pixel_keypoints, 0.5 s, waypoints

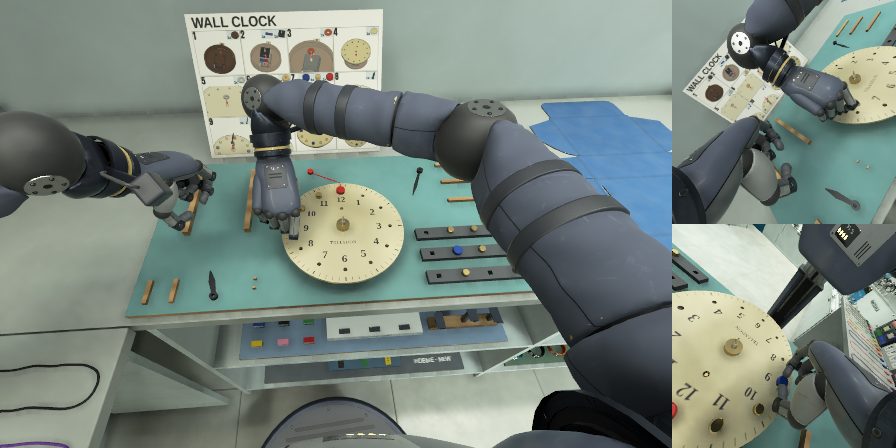R -80 6 569, 0 60 80, 13 79 -59, 5, tips 18 32 107, 18 59 108, 7 45 63, -10 43 56, -22 41 51. L -220 -20 485, 0 60 80, -36 75 -56, 11, tips 17 -29 107, 18 -65 108, 7 -44 74, -10 -41 66, -21 -39 60. Camera 517, 0 -60 -80

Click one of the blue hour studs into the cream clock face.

R448437509456498504457510510t501511494i502488493r500500500l500500500 L328392500355493497368468503t501500500i500500500m500500500r500500500l500500500
